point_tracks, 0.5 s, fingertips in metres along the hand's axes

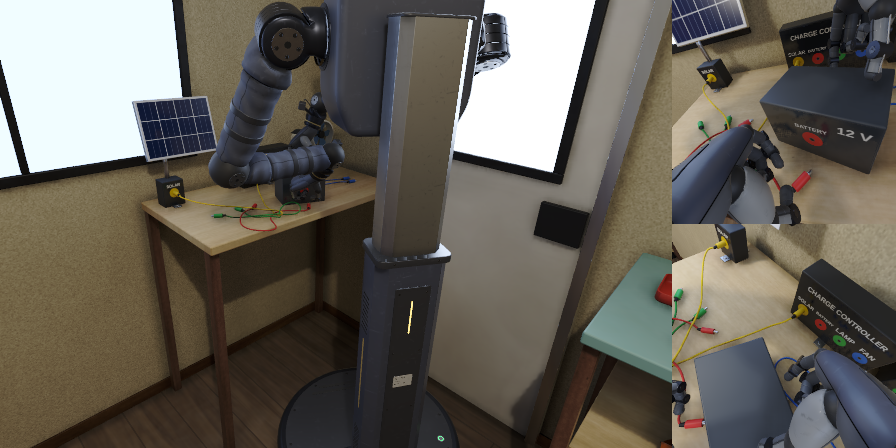R -116 -203 1484, 17 98 -6, -87 18 46, 51, tips 15 2 125, 15 91 125, 6 43 74, -10 40 66, -22 39 59. L -92 -76 1374, 7 73 68, 95 15 -27, 11, tips 17 -29 106, 17 -66 108, 6 -43 74, -10 -40 67, -22 -39 60. Base. Camera 1319, 3 -92 -40
0: (295.9, 130.9, 1.491)
1: (310.0, 162.0, 1.467)
2: (293.0, 166.9, 1.500)
3 thumb: (0.015, 0.002, 0.125)
4 index: (0.015, 0.091, 0.125)
5 middle: (0.006, 0.043, 0.074)
6 ring: (-0.010, 0.040, 0.066)
7 little: (-0.022, 0.039, 0.059)
10: (301.5, 168.9, 1.292)
11: (310.8, 200.1, 1.369)
12: (301.8, 198.7, 1.378)
13 thumb: (0.017, -0.029, 0.106)
14 index: (0.017, -0.066, 0.108)
15 middle: (0.006, -0.043, 0.074)
16 ring: (-0.010, -0.040, 0.067)
17 little: (-0.022, -0.039, 0.060)
base: (0.000, 0.000, 0.000)

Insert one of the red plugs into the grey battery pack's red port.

0: (295.9, 130.9, 1.491)
1: (310.0, 162.0, 1.468)
2: (293.2, 166.9, 1.500)
3 thumb: (0.015, 0.002, 0.124)
6 ring: (-0.010, 0.040, 0.065)
7 little: (-0.021, 0.039, 0.060)
10: (306.4, 174.9, 1.310)
11: (311.8, 204.3, 1.394)
12: (302.2, 204.1, 1.393)
13 thumb: (0.018, -0.028, 0.106)
14 index: (0.017, -0.065, 0.107)
15 middle: (0.006, -0.044, 0.074)
16 ring: (-0.010, -0.041, 0.067)
17 little: (-0.021, -0.039, 0.059)
